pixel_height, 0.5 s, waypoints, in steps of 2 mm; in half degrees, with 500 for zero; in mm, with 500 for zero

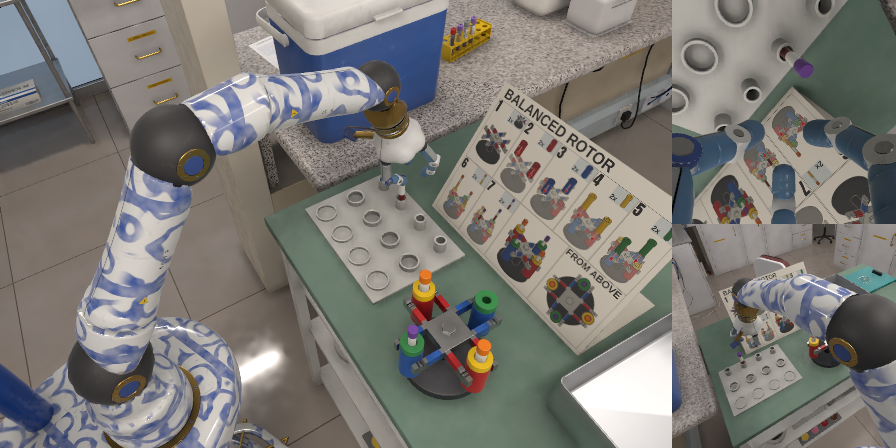R 97 693 724, 27 93 24, 71 -36 60, 33, tips 0 -25 147, 21 12 146, -21 12 147. Camera 1741, -5 76 65, 100 7 0

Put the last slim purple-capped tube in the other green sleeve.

R401168502501491499501t500500500i500500500m500500500
